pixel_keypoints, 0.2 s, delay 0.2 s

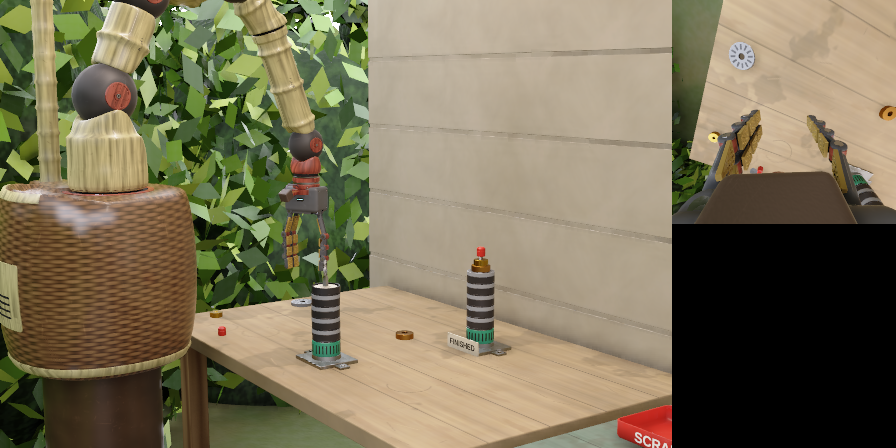R -69 89 2329, 0 99 14, 85 7 -52, 74. Base. Camera 581, -1 -99 -15

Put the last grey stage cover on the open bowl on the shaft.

R466494544451563544482568544 B500500500
